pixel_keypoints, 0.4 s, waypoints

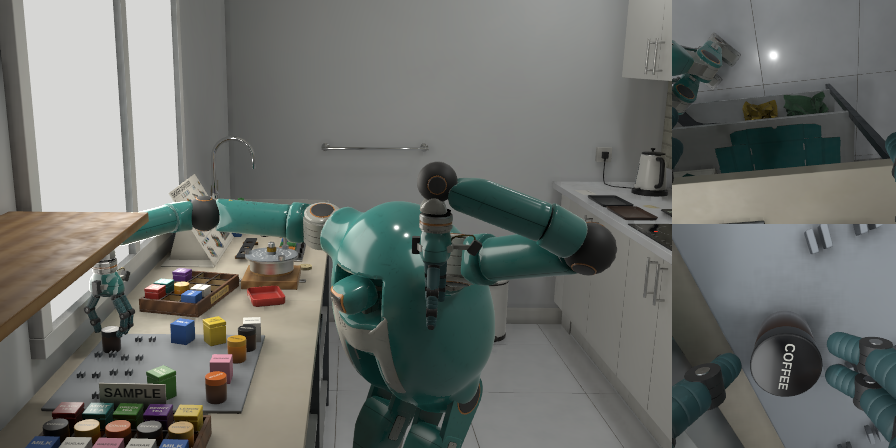R -560 258 1785, 1 98 22, 94 6 -33, 54, tips 0 -36 145, 12 35 147, -12 35 147. L 180 153 1335, 0 97 23, -18 22 -96, 126, tips 0 75 145, 12 -74 147, -12 -74 147. Base. Camera 722, 0 -97 -23

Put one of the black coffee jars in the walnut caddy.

R271585500265651499285655501t500505500i500495500m500495500 L598528500 B500500500
